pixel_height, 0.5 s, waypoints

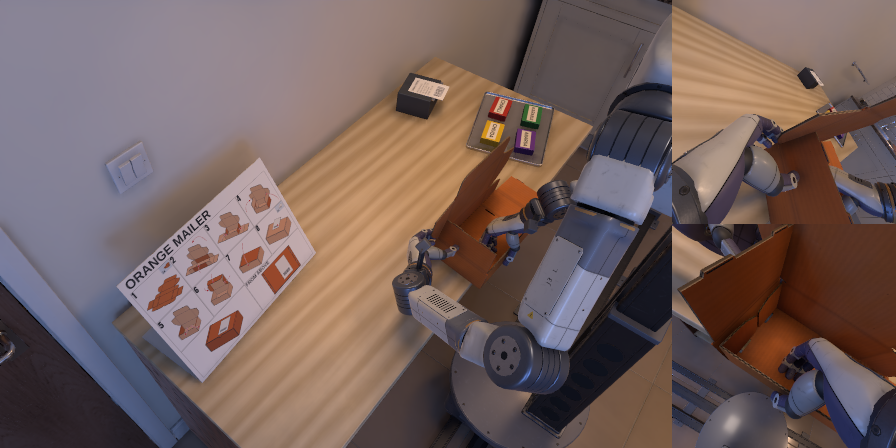R 408 1084 747, 2 94 -34, -80 22 56, 27, tips 14 24 124, 20 68 124, 4 64 122, -11 65 117, -28 73 109. L 262 1004 737, 83 28 48, 54 -26 -80, 52, tips 15 -19 124, 21 -84 126, 5 -88 126, -12 -88 121, -28 -81 109. Base. Camera 1103, 0 78 62, 100 0 0

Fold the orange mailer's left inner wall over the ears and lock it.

R497261005497500497510t500499501i500508501m500510504r499505504l500500500 L445239099493486499506t500509500i500501500m499504500r500504500l501496500 B500500500
